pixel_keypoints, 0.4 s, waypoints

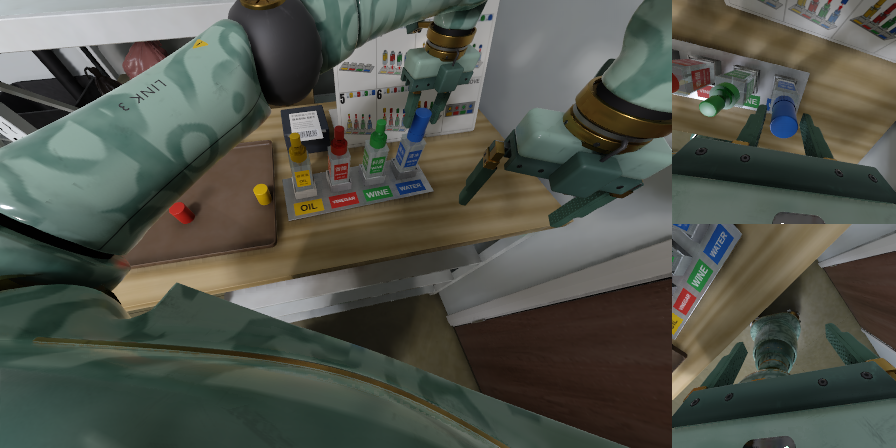R 244 -25 310, 0 51 86, 95 27 -16, 110. L 177 -220 468, 1 51 86, 97 -21 11, 47. Base. Head 18 60. Camera 457, 0 -50 -87

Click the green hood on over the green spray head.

R760359501 L613204420602316438571323438 B500500500
